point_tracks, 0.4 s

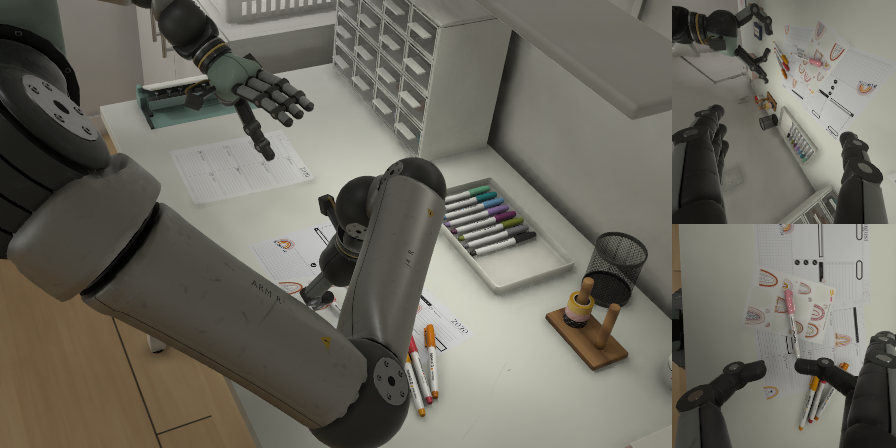R 10 99 1177, -12 51 85, 86 -38 34, 28, tips 0 -27 128, 23 98 133, 0 19 130, -23 98 133. L -88 -145 1286, 67 75 -2, -36 34 87, 126, tips 0 76 145, 23 -74 147, 0 -74 147, -23 -74 147. Camera 941, 6 -76 -65
0: (353.4, 251.8, 1.075)
1: (327.8, 298.3, 1.169)
2: (356.4, 284.7, 1.186)
3: (0.000, -0.027, 0.128)
4: (0.023, 0.098, 0.133)
5: (0.000, 0.019, 0.130)
6: (-0.023, 0.098, 0.133)
10: (228.8, 74.7, 1.288)
11: (266.1, 150.5, 1.349)
12: (293.5, 109.5, 1.222)
13: (0.000, 0.076, 0.145)
14: (0.023, -0.074, 0.147)
15: (0.000, -0.074, 0.147)
16: (-0.023, -0.074, 0.147)

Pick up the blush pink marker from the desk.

0: (341.5, 229.0, 1.140)
1: (321.6, 283.4, 1.225)
2: (343.7, 272.1, 1.242)
3: (0.000, -0.020, 0.129)
4: (0.023, 0.102, 0.129)
5: (0.000, 0.018, 0.130)
6: (-0.023, 0.102, 0.129)
10: (245.6, 74.6, 1.267)
11: (285.8, 148.2, 1.335)
12: (288.2, 128.8, 1.190)
